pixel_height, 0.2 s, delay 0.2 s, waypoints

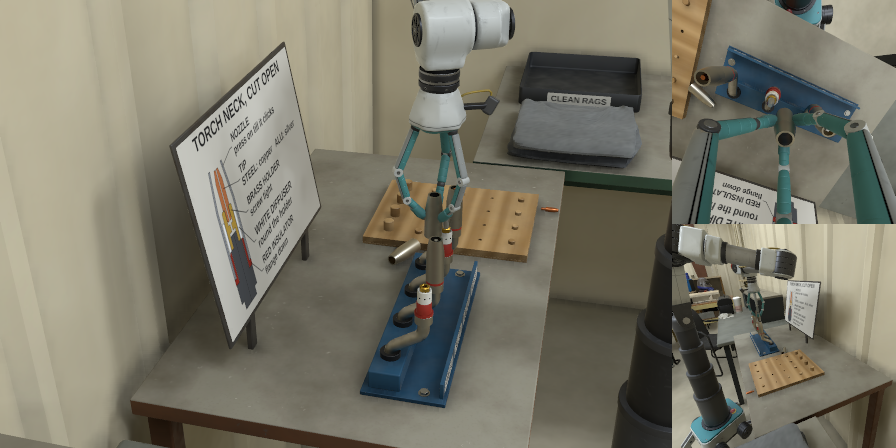R 137 653 1232, -1 100 -1, -38 -1 -93, 22, tips 0 -16 199, 15 9 199, -15 9 199. Base. Camera 869, -1 48 88, 100 2 0

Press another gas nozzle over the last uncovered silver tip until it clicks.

R445185247499489499485t500515495i479487492m520489492 B500500500
